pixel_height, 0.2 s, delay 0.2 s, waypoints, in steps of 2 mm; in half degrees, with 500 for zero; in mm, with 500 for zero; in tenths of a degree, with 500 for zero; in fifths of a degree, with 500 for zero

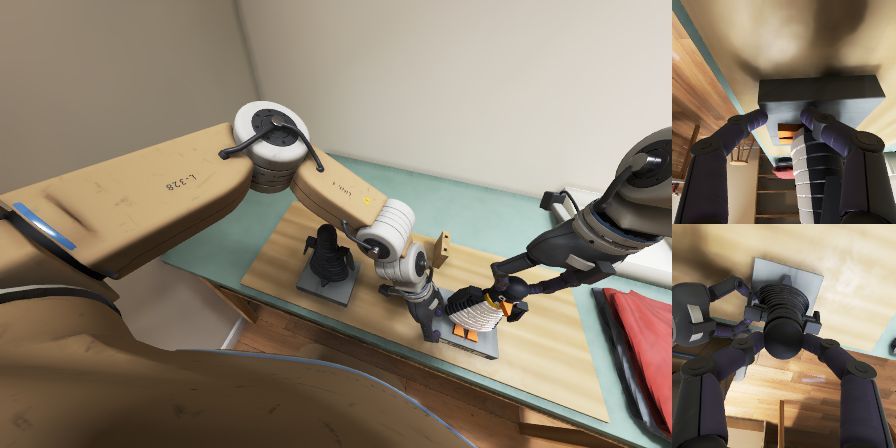R 297 353 145, 0 100 0, 99 0 -14, 29, tips 0 -24 145, 0 22 146. L 224 530 134, 50 84 -19, 35 0 94, 30, tips 0 24 146, 0 -23 147. Base. Head 20 52. Camera 1365, 0 79 61, 100 0 0

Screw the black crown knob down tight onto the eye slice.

R518284507500611501486t500521492i500468486 L436321417500500500501t500501501i500500500 B500500500 E499500
